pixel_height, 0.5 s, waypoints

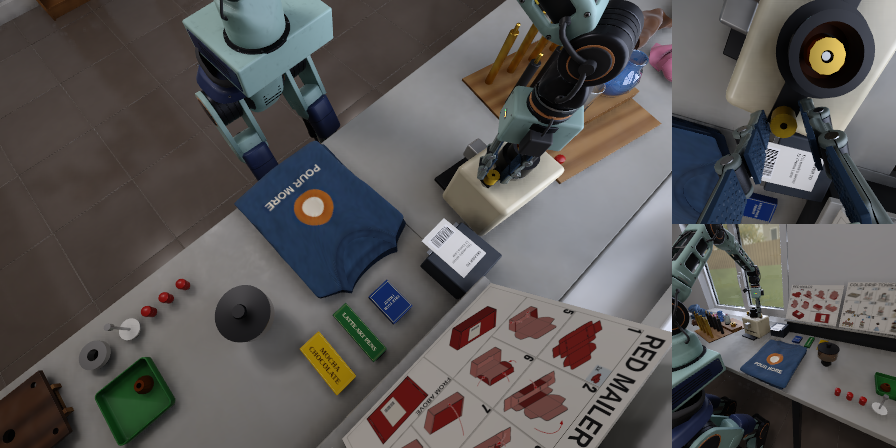R 289 566 323, 0 100 0, 97 0 -25, 32. Base. Camera 759, -4 93 36, 100 4 0

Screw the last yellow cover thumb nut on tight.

R495170193500364501500 B500500500
